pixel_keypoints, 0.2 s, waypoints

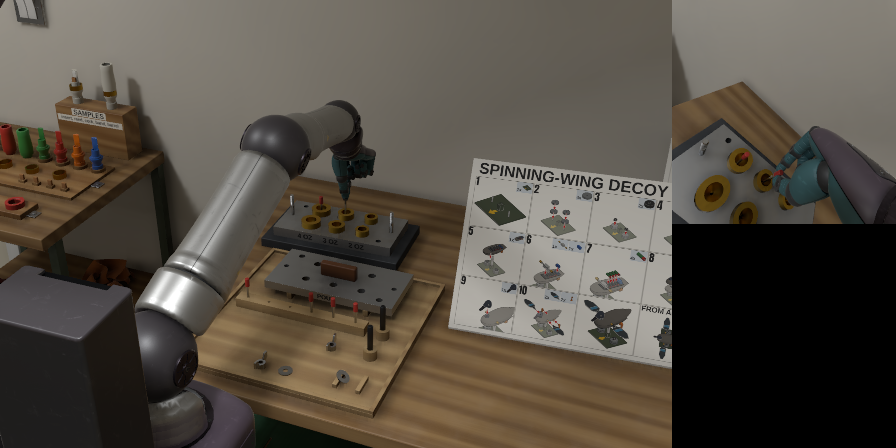R 22 -67 1821, 2 86 51, 25 -50 83, 0, tips 15 36 124, 17 54 126, 6 44 65, -10 42 58, -22 41 52. Base. Camera 943, -1 -87 -49

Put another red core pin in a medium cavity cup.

R509376502t501505499i501495498m500500500r500500500l500500500 B500500500
